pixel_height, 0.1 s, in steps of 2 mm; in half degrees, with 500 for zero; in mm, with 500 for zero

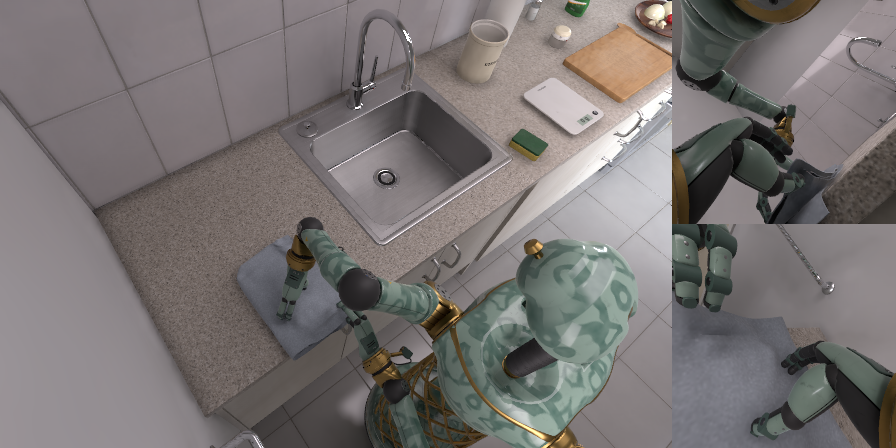R -46 943 356, 0 100 -1, -44 -1 -90, 70, tips 13 -2 104, 18 81 105, 3 81 105. L 68 913 327, -55 39 74, 23 92 -31, 25, tips 12 -20 105, 18 -58 105, 3 -58 105. Camera 1867, 4 85 52, 100 -5 0

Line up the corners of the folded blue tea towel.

R294301461501500499499t500501501i500499500m500500500 L344309477500499500499t500500500i500500500m500499500
